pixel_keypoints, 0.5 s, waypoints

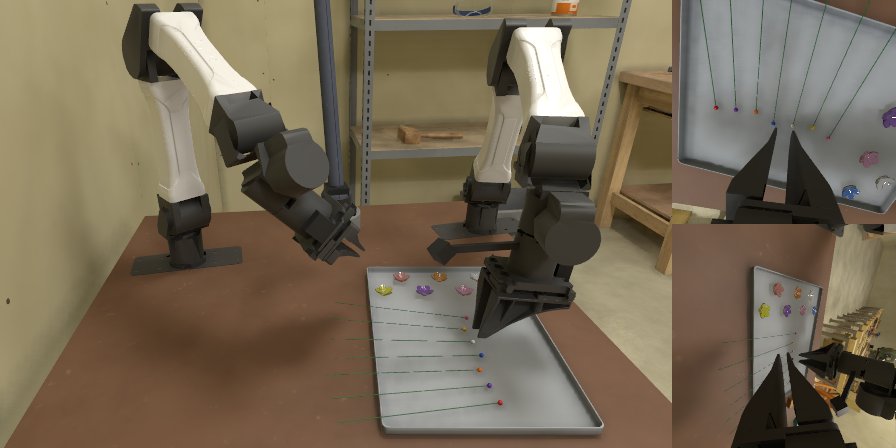R 29 36 700, 73 57 38, 64 -77 -6, 9. L 198 140 650, -12 92 36, -6 -37 93, 18. Camera 449, 0 -90 -43

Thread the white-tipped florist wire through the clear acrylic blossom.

R457463501 L661545521634645526643670529
